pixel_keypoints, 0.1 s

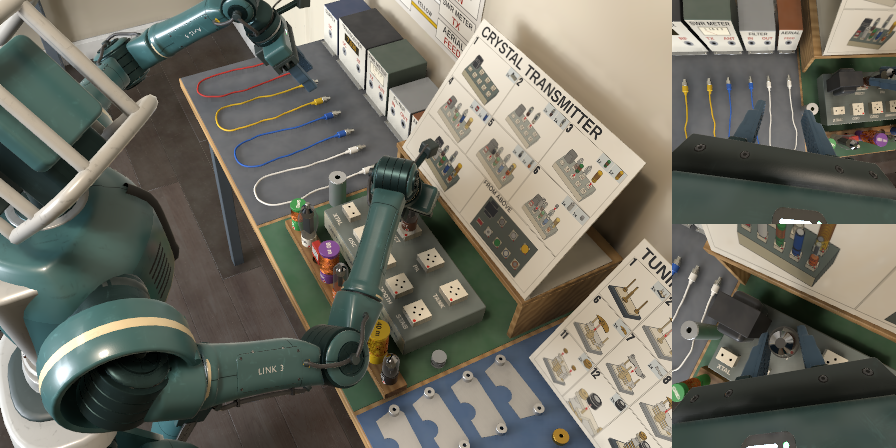R 144 -36 1275, 23 19 95, 90 32 -28, 36. L -56 -291 1316, 53 47 71, 16 76 -63, 50. Base. Camera 1080, 0 -65 -76

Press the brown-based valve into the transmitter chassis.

R566460514563475512585487514 L436216501474294501469261501 B500500500
